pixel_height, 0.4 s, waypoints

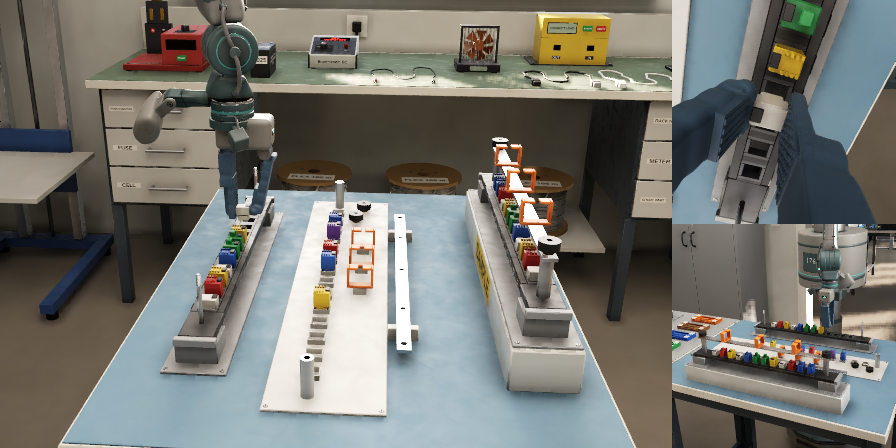R -152 426 1111, 0 100 0, -100 0 6, 21. Base. Camera 504, 0 38 93, 100 -1 0

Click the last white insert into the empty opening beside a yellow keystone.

R234212072500500500479 B500500500
